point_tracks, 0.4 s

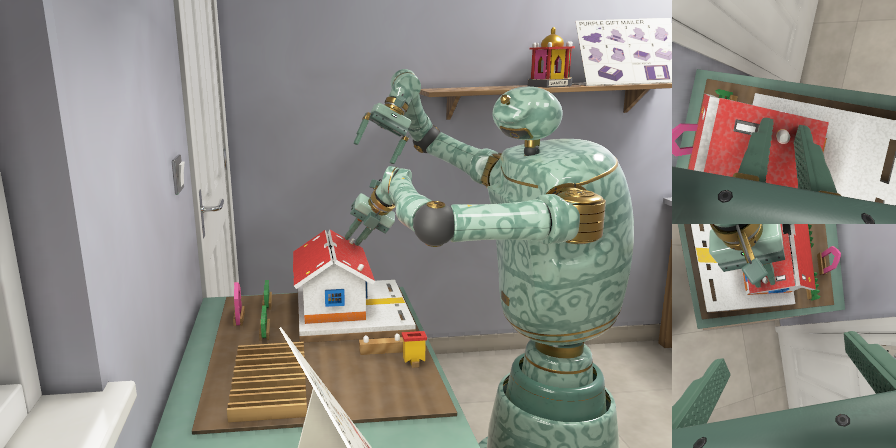R 113 -210 1726, -42 91 -8, -87 -42 -27, 110. L 49 38 1656, -51 68 52, 85 48 21, 22. Base. Camera 1479, -3 -96 -28
0: (392.0, 111.5, 1.736)
1: (393.9, 159.4, 1.743)
2: (355.1, 138.6, 1.709)
10: (376.9, 206.1, 1.593)
11: (359.4, 240.4, 1.660)
12: (346.3, 233.1, 1.651)
base: (0.000, 0.000, 0.000)

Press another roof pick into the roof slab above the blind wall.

0: (395.1, 110.1, 1.735)
1: (397.9, 158.0, 1.745)
2: (358.3, 138.3, 1.713)
10: (379.6, 203.0, 1.587)
11: (361.9, 237.6, 1.654)
12: (348.8, 230.2, 1.645)
